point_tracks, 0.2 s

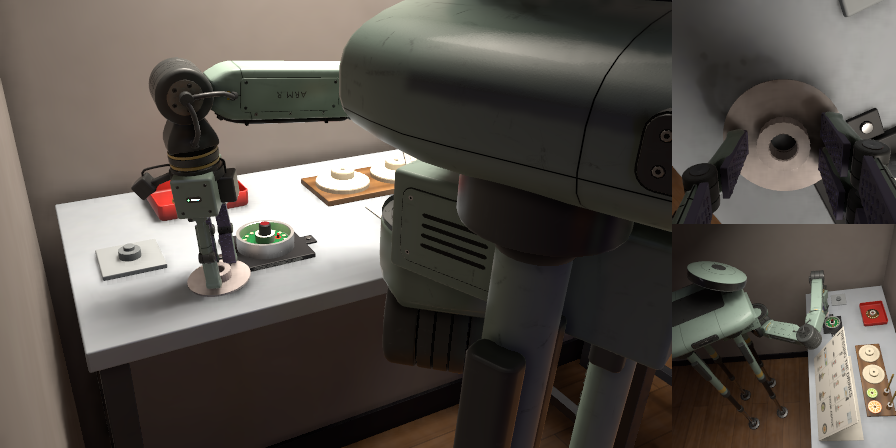R -166 55 852, 8 87 48, -1 -48 88, 50. Base. Camera 446, 1 -90 -43
0: (199.1, 184.6, 0.794)
1: (211.0, 276.9, 0.821)
2: (219.0, 249.7, 0.883)
base: (0.000, 0.000, 0.000)

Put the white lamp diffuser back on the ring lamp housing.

0: (199.2, 184.6, 0.794)
1: (213.5, 268.7, 0.839)
2: (216.9, 257.1, 0.865)
